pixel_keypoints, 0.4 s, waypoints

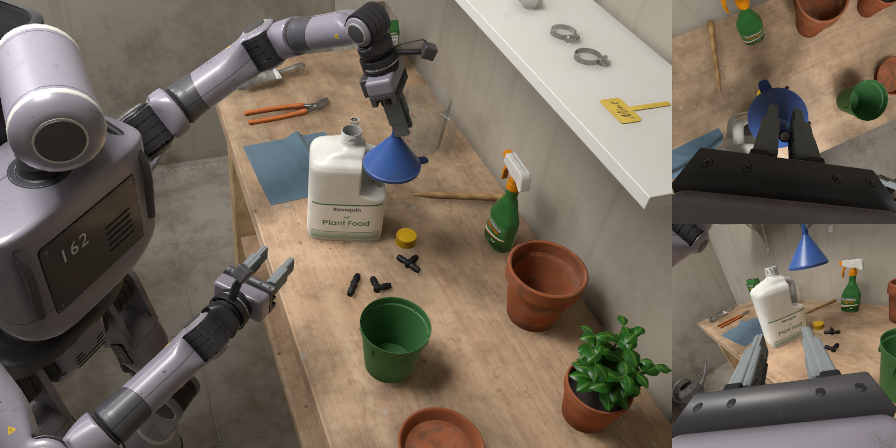R -109 66 1258, 46 -54 70, 88 37 -30, 44. L 125 -185 1328, 34 76 56, -27 64 -72, 17. Camera 2001, 5 -72 -69

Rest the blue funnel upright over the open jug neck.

R401615499424543500454564500 L515221516533313517537300513
